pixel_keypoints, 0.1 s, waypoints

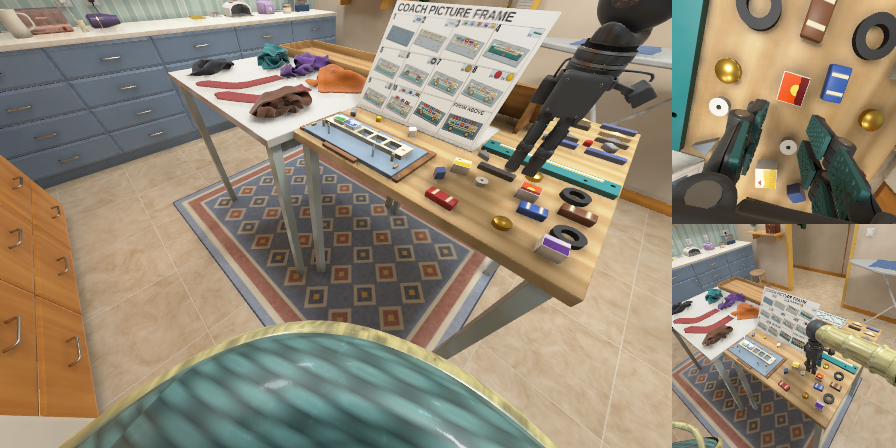R 375 -129 438, -1 67 74, -68 54 -49, 43. Base. Camera 1135, 0 -67 -74

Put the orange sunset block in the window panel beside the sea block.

R740302502696394500687413500 B500500500
